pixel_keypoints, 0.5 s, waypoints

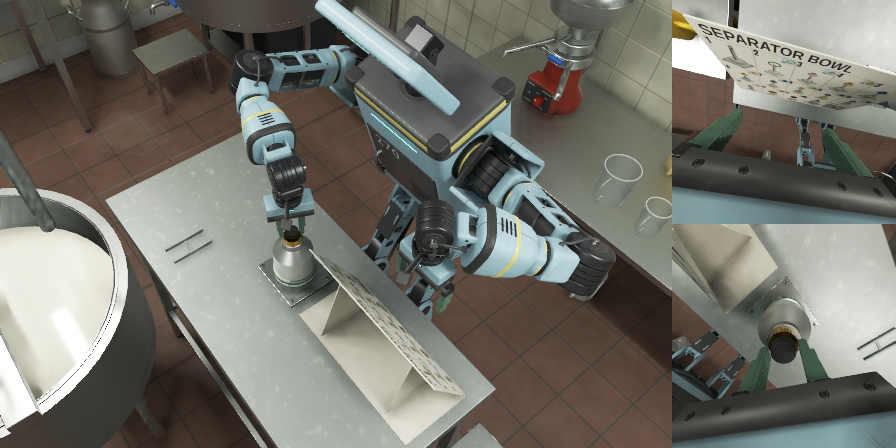R -110 14 1505, 0 60 80, -97 18 -14, 40. L 175 128 1261, -1 61 79, -61 -63 47, 110. Base. Camera 1411, 1 -61 -79

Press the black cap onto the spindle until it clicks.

R451450487471493489437501487 L591542500 B500500500
